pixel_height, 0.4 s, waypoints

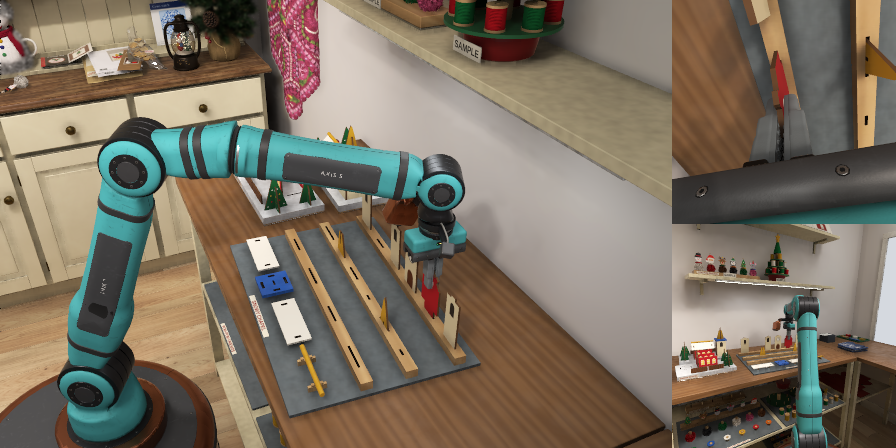R 176 783 1000, 0 100 0, -95 0 -32, 3. Base. Camera 893, -1 54 84, 100 2 0

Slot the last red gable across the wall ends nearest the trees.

R404246167500481499497 B500500500
